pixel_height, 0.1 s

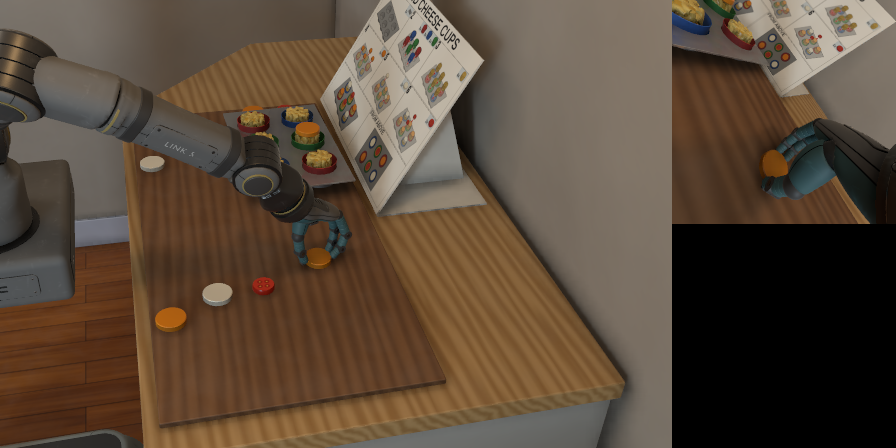R -5 764 1017, 0 100 0, 85 0 53, 33, tips 13 15 104, 18 61 105, 3 61 105. Base. Camera 788, 2 57 82, 100 -3 0

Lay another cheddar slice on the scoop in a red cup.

R318240044500499500485t501505499i500497500m500498500 B500500500
